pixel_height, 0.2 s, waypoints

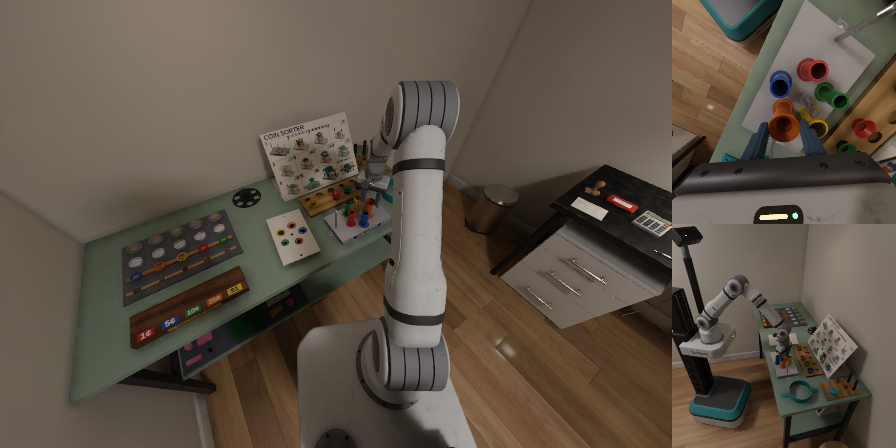R 136 633 645, 0 100 1, -93 0 38, 43. Base. Camera 748, 0 77 64, 100 0 0

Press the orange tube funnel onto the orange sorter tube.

R369202103499500500491
